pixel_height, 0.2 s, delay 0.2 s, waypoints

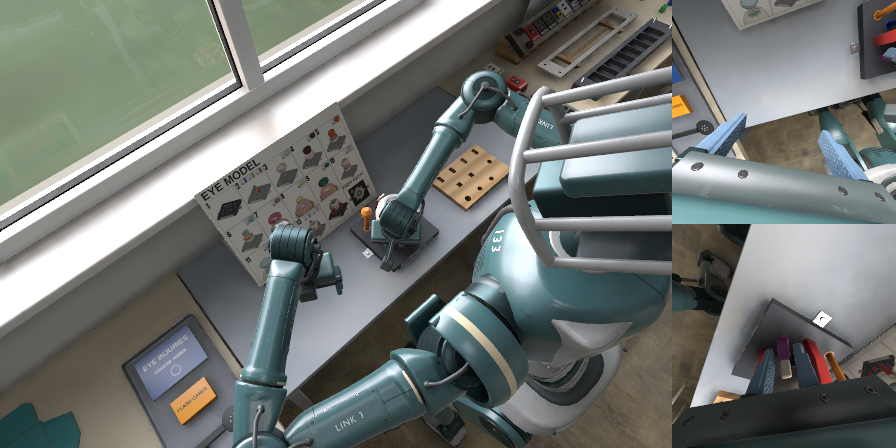R 69 906 490, 2 96 26, -100 0 8, 26. L -116 756 299, 0 100 0, 98 0 19, 100. Base. Camera 970, -8 85 52, 100 9 0

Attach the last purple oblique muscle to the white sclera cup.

R394231114500500500540 L311294212499501500500 B500500501
